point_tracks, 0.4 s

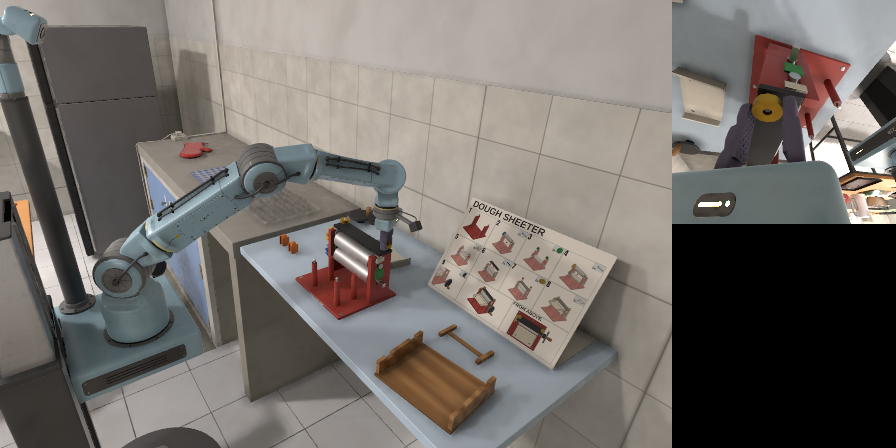R 132 57 1175, 0 90 43, -46 38 -80, 31. Base. Camera 752, 1 -90 -44
0: (385.6, 203.4, 1.124)
1: (386.7, 240.1, 1.196)
2: (379.8, 247.8, 1.155)
base: (0.000, 0.000, 0.000)

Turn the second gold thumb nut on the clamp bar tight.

0: (383.8, 201.7, 1.131)
1: (384.6, 241.3, 1.186)
2: (378.4, 242.9, 1.178)
